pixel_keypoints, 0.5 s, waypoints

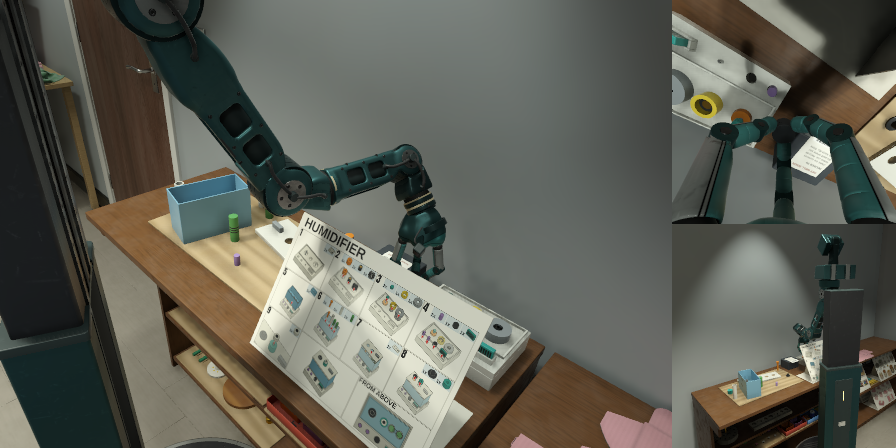R 167 108 1019, -5 86 51, -73 -38 57, 22, tips 0 -18 152, 15 9 152, -18 11 152. Base. Camera 752, 5 -85 -52

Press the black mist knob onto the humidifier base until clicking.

R627559431622634445609628430t500513494i482489489m518489490 B500500500
